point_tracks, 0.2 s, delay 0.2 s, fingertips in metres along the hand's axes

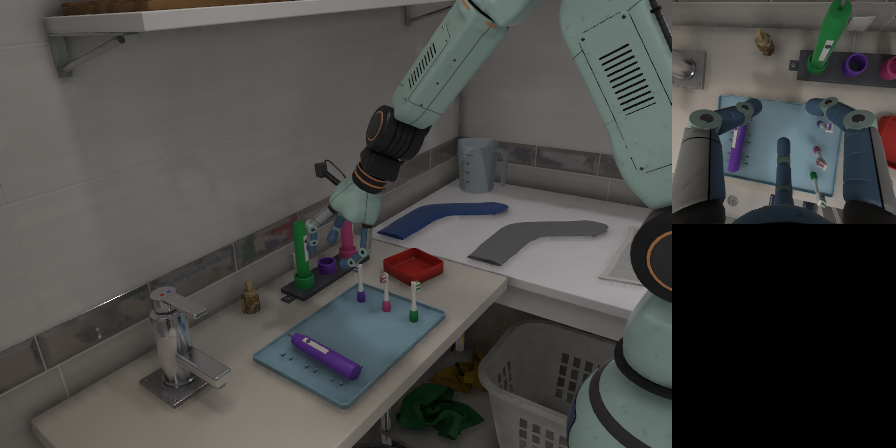R -10 44 976, -42 75 51, 84 10 54, 58, tips 0 -37 147, 32 18 146, -32 18 147. Base. Camera 573, -6 -92 -39
0: (358.1, 196.2, 0.914)
1: (311.2, 245.1, 0.955)
2: (346.8, 248.3, 0.997)
3 thumb: (0.000, -0.037, 0.147)
4 index: (0.032, 0.018, 0.146)
5 middle: (-0.032, 0.018, 0.147)
base: (0.000, 0.000, 0.000)

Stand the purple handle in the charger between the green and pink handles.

0: (332.3, 235.5, 0.863)
1: (302.1, 304.0, 0.881)
2: (339.4, 296.4, 0.927)
